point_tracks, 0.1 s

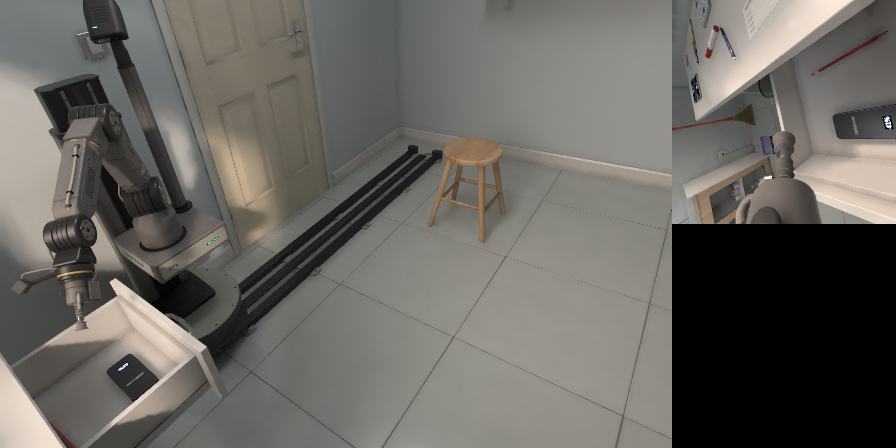R -507 211 809, 22 96 -17, -55 26 79, 40. Base. Camera 1408, -11 -81 -57
0: (74.2, 269.9, 0.829)
1: (81.6, 328.0, 0.785)
2: (80.1, 329.7, 0.832)
base: (0.000, 0.000, 0.000)

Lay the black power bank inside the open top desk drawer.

done
